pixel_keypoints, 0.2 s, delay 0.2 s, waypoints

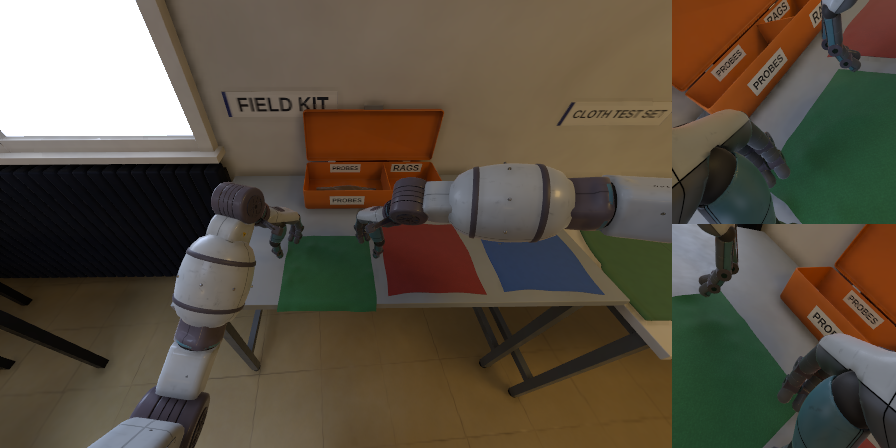R 103 64 742, 4 77 64, -42 -56 71, 53, tips 21 22 153, 30 94 155, 6 95 154. L -149 65 741, -5 76 65, -47 55 -69, 53, tips 21 -22 153, 30 -95 154, 6 -94 154. Base. Head 0 45. Camera 1449, 0 -71 -71

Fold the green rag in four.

R544515367543570414528534407t500499500i500502500m500502500 L434517368437570414455535407t500502500i500498500m500498500 B500500500
